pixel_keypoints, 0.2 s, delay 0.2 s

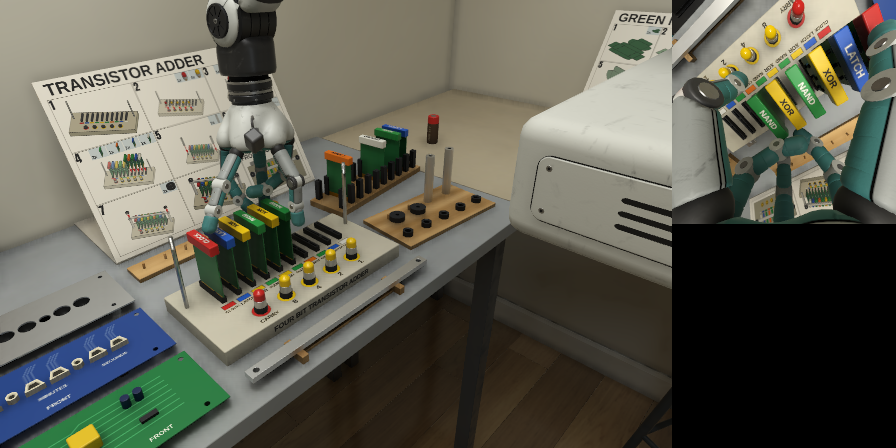R -104 -28 727, 6 92 39, -70 -24 67, 60, tips 0 -74 146, 111 -36 129, 12 16 146, -12 16 146, 16 5 117. Base. Camera 441, -4 -86 -50

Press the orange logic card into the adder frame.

R420281477447417481414405477t500500500i500500500m500500500r501499500l500500499 B500500500
